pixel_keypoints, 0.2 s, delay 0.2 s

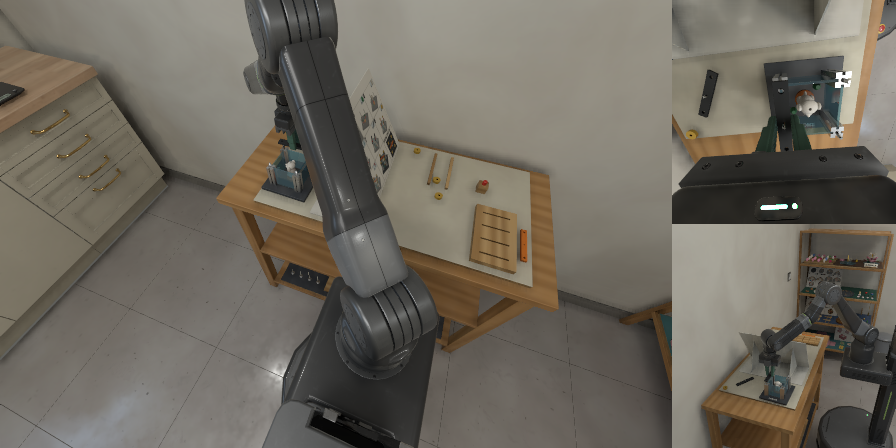R -132 -259 896, 0 57 82, -37 76 -53, 19. Base. Camera 728, 0 -57 -82

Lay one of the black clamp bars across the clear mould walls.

R454332509460379503458384514 B500500500
